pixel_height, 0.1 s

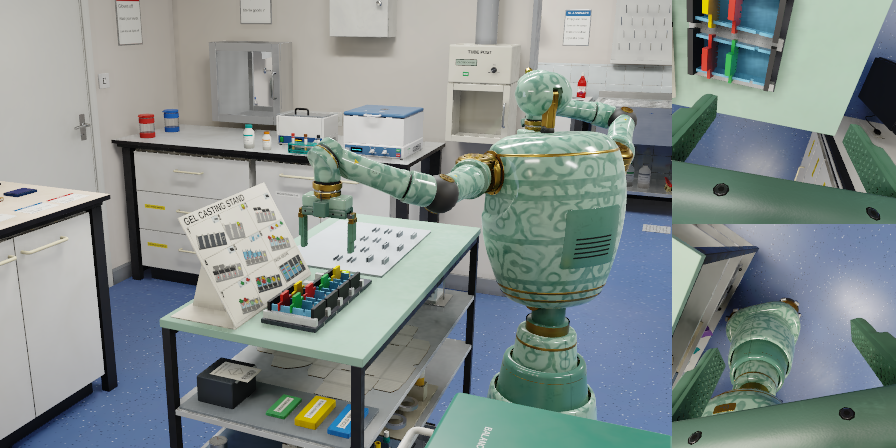R 672 505 2492, 0 100 0, 92 0 38, 110. L -21 530 1663, -1 100 0, 91 0 -41, 110. Base. Camera 741, 0 28 96, 100 0 0

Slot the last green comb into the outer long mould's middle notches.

R531163237 L333242218501500499500 B500500500
